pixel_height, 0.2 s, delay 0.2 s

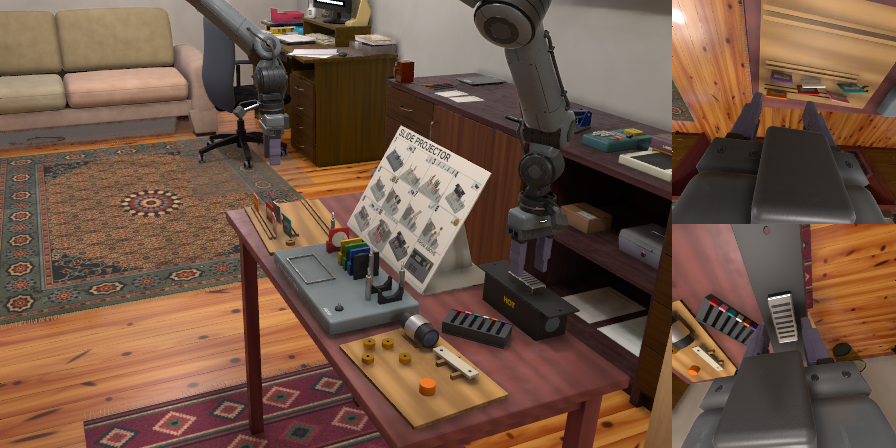R 390 602 1217, 0 100 0, 92 0 39, 47. L -168 547 1760, 0 100 0, 29 0 -96, 59. Base. Camera 718, 0 39 92, 100 -1 0

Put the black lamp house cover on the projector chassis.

R526277089501500500500 B500500500
